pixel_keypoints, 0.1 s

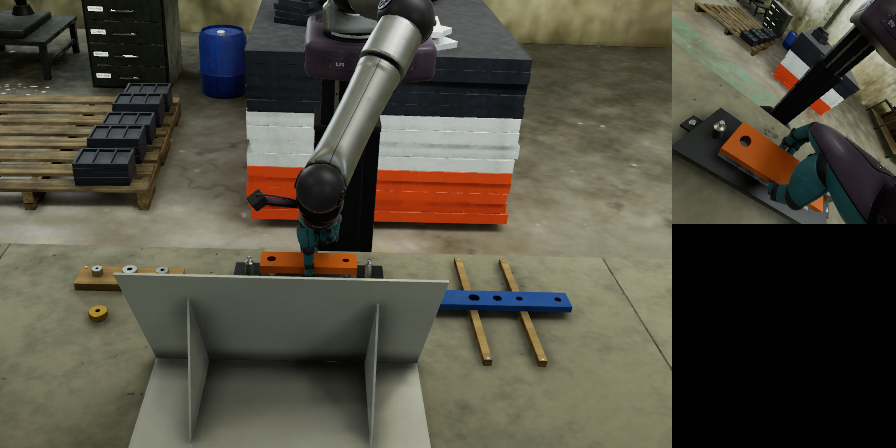R -49 67 1318, -4 87 50, -2 -50 87, 45, tips 15 17 124, 24 77 126, 6 77 125, -10 43 56, -22 42 51. Base. Camera 771, 4 -87 -49

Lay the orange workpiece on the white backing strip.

R474471503473567508473546498t501522495i499489498m499489498r500499501l500500500 B500500500
